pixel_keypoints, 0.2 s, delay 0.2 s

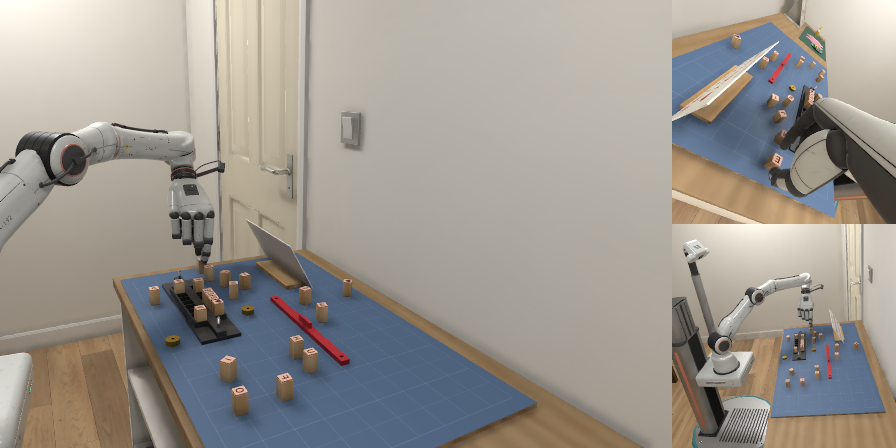R -353 74 1323, -3 97 26, 46 24 -85, 21, tips 21 37 176, 21 96 178, 9 62 105, -14 57 94, -30 56 85. Base. Camera 489, 3 -97 -26

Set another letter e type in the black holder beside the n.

R364484503365549496367552510t500514500i501486500m500500500r500500500l500500499 B500500500
